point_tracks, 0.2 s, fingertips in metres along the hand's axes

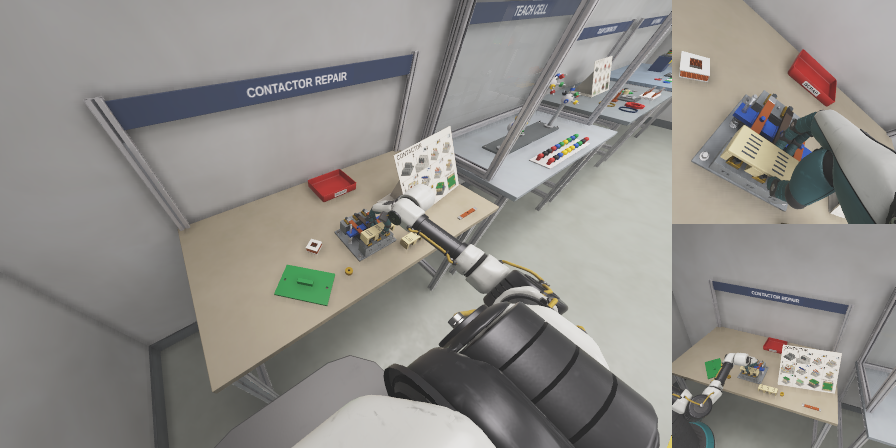R 155 12 811, 0 69 72, -55 -60 58, 33, tips 15 23 124, 24 71 125, 6 72 125, -10 41 57, -22 41 51. Base. Head -32 46. Camera 708, 0 -69 -72
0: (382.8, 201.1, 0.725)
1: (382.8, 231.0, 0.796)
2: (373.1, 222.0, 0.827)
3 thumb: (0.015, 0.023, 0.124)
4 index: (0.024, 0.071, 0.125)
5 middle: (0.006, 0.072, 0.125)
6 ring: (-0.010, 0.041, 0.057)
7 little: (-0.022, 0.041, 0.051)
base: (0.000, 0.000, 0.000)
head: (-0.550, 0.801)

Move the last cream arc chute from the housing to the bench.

0: (383.3, 198.4, 0.717)
1: (381.7, 227.5, 0.792)
2: (374.9, 221.2, 0.814)
3 thumb: (0.017, 0.050, 0.116)
4 index: (0.022, 0.057, 0.122)
5 middle: (0.006, 0.060, 0.121)
6 ring: (-0.010, 0.043, 0.057)
7 little: (-0.021, 0.042, 0.052)
